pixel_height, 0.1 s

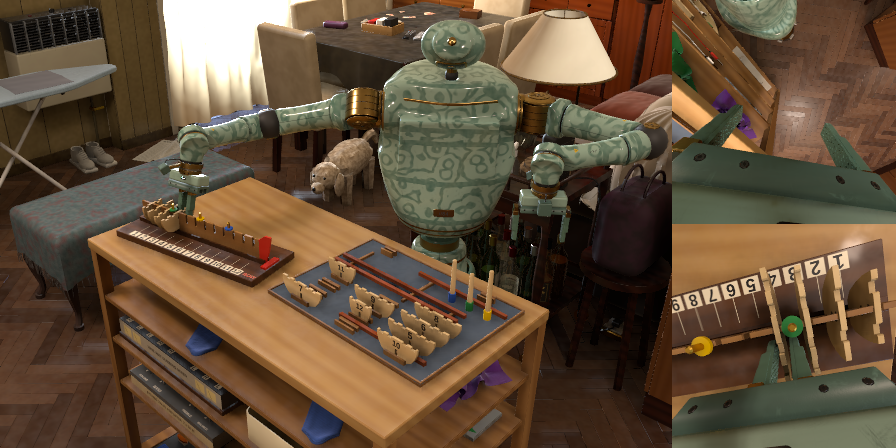R -432 948 1865, -16 96 -24, -83 0 56, 16. L 515 921 1679, 0 100 0, 99 0 -11, 110. Base. Camera 1016, 0 47 88, 100 1 0

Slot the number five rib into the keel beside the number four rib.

R184207088500500500500 L537235095 B500500500
